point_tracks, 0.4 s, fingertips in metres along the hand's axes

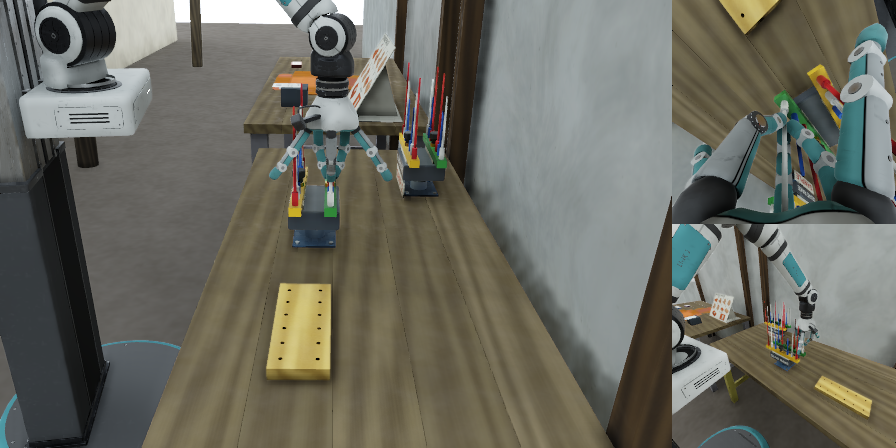R -10 -98 1105, -2 91 41, 0 -41 91, 3, tips 0 -8 147, 105 -34 136, 6 8 147, -6 8 147, -105 -34 136. Base. Camera 561, 2 -91 -42
0: (330.9, 109.8, 1.055)
1: (330.0, 174.0, 1.094)
2: (330.0, 169.9, 1.115)
3 thumb: (0.000, -0.008, 0.147)
4 index: (0.105, -0.034, 0.136)
5 middle: (0.006, 0.008, 0.147)
6 ring: (-0.006, 0.008, 0.147)
7 little: (-0.105, -0.034, 0.136)
base: (0.000, 0.000, 0.000)

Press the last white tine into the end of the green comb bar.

0: (330.7, 105.8, 1.052)
1: (329.9, 170.1, 1.092)
2: (329.9, 166.7, 1.110)
4 index: (0.106, -0.035, 0.135)
5 middle: (0.005, 0.007, 0.147)
6 ring: (-0.006, 0.007, 0.147)
